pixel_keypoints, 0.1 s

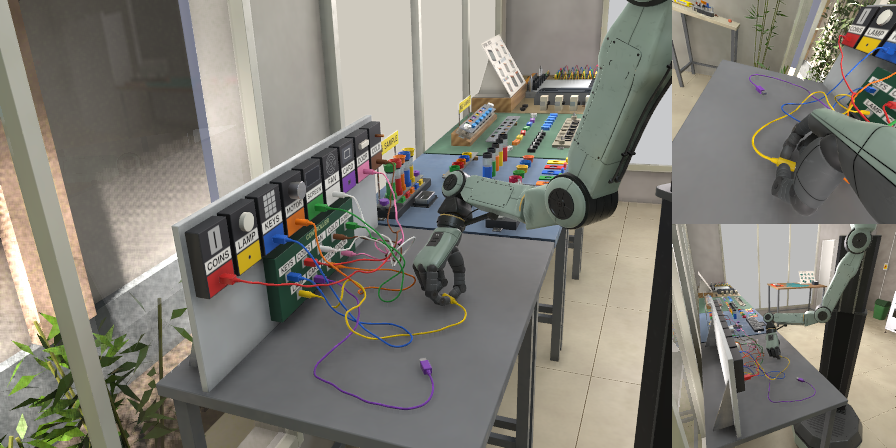R 249 174 1389, 23 96 13, -82 27 -51, 0, tips 22 42 128, 26 67 131, 8 54 76, -13 52 67. Base. Camera 1550, -8 -93 -36

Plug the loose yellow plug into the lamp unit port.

R598544500612618502606624502t504520489i502480487m500500500r500500500 B500500500
